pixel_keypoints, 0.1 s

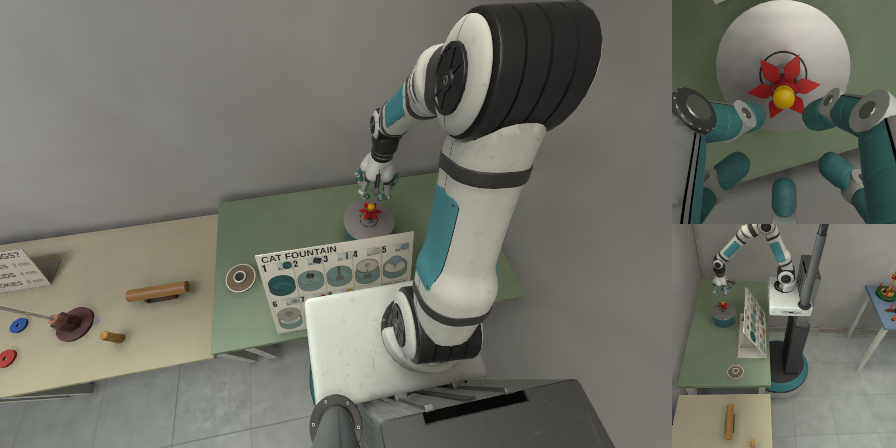R 122 -109 848, 0 50 87, -42 -79 45, 50, tips 0 -33 147, 31 -10 146, 19 27 146, -19 26 146, -31 -10 146. Base. Head -10 60. Camera 957, 0 -50 -87

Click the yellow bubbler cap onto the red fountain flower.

done
